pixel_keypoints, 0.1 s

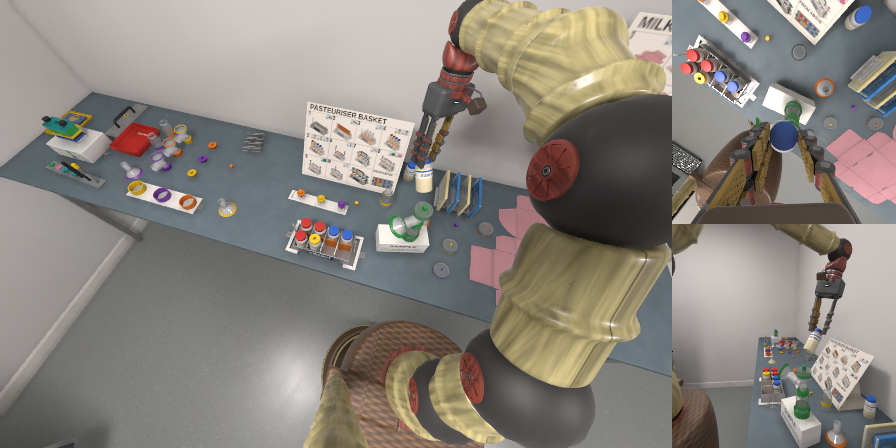R 240 -181 658, -4 65 76, 90 -31 30, 35. Base. Camera 895, 0 -47 -88

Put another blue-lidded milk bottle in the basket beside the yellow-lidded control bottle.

R597335491574406489586398494 B500500500
